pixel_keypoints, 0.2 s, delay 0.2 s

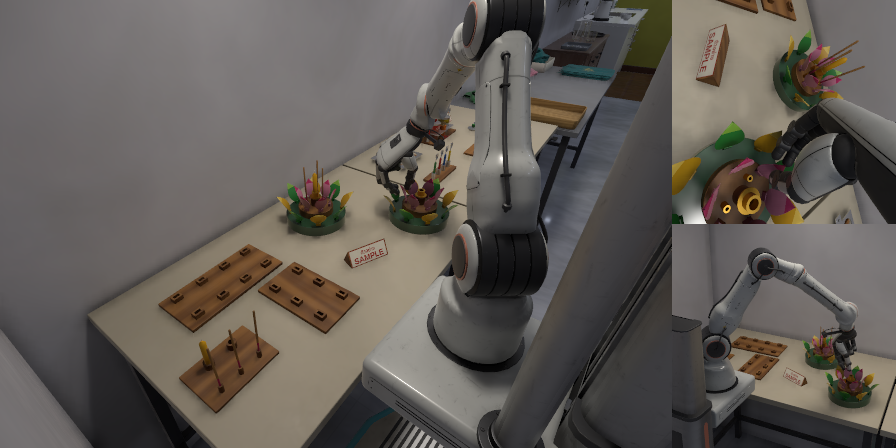R 206 -120 1185, 29 61 73, -95 22 20, 15, tips 21 48 177, 34 84 178, 9 85 178, -14 57 94, -30 55 84. Base. Camera 698, -1 -82 -57

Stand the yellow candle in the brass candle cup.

R551384477562426479554429478t500500500i500500500m500501500r500500500l501500500
